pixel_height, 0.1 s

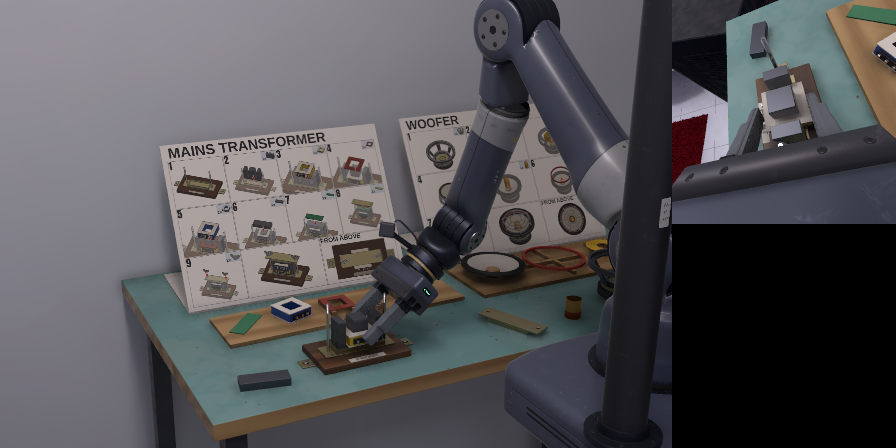R 38 645 1332, -70 63 -34, -42 1 91, 55. Base. Camera 689, 0 33 94, 100 0 0

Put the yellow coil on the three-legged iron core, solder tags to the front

R361327045500500500515 B500500500
